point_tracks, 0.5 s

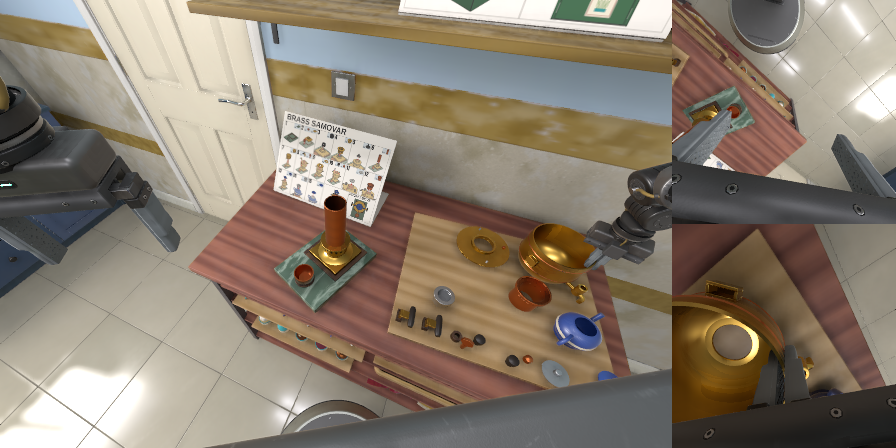R 699 108 726, 6 68 73, 74 47 -49, 4. L -242 22 287, 0 64 77, -99 10 -9, 110. Camera 1536, 0 -64 -77
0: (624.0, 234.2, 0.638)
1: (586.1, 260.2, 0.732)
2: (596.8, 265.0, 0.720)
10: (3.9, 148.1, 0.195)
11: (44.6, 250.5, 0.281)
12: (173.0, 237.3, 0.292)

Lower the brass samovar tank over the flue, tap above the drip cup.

0: (633.6, 226.7, 0.616)
1: (594.2, 254.9, 0.709)
2: (603.5, 259.2, 0.698)
10: (3.2, 148.2, 0.195)
11: (44.2, 250.6, 0.281)
12: (172.6, 237.4, 0.292)
